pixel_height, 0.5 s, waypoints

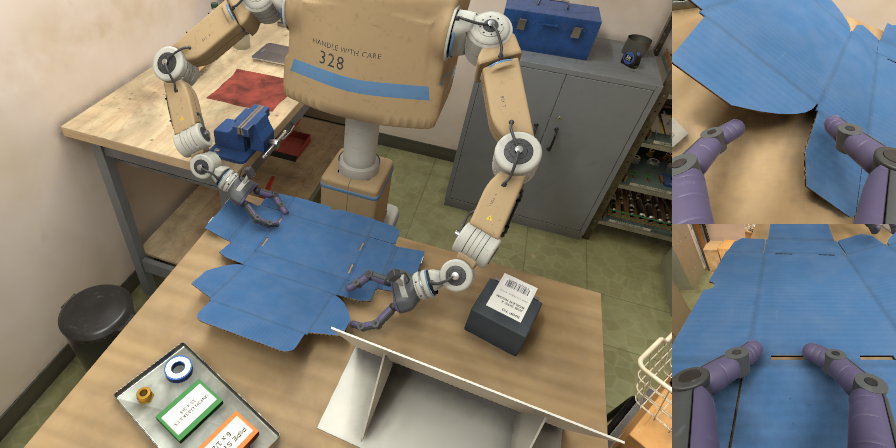R -118 873 965, 83 44 -35, -39 1 -92, 34, tips 0 -27 146, 0 24 146. L 75 853 661, -87 49 2, -10 -23 97, 70, tips 0 44 146, 0 -43 147. Base. Camera 887, 3 68 73, 100 -4 0

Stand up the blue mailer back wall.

R277218005500501503514t500500501i500513502 L340278079500520507501t500500500i500500500 B500500500
